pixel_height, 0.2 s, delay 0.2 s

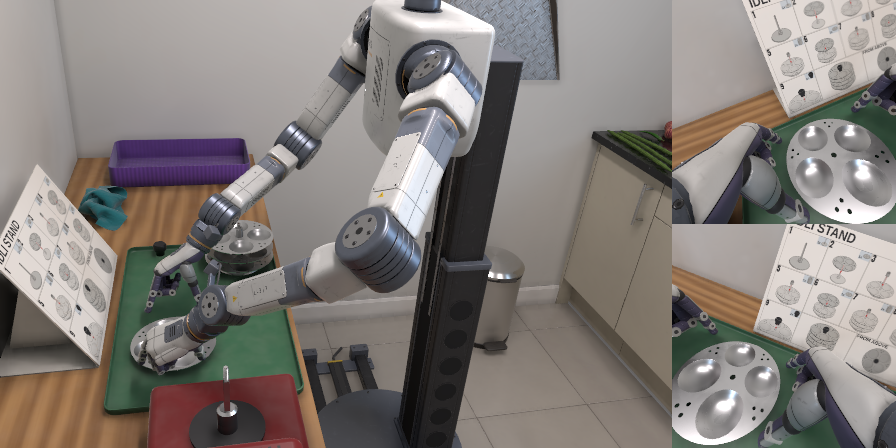R -302 813 1092, 7 94 -35, -98 0 -20, 68, tips 15 -10 124, 15 103 125, 7 43 74, -10 40 66, -21 39 60. L -269 812 923, -7 93 35, 98 0 20, 68, tips 15 10 124, 15 -103 124, 6 -44 75, -10 -41 66, -21 -39 60. Base. Camera 862, 3 48 88, 100 -6 0

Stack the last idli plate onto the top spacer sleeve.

R174309040500500500499t500500500i500500500m500500500r500500500l500500500 L171360040500500500499t500500500i500500500m500500500r500500500l500500500 B500500500
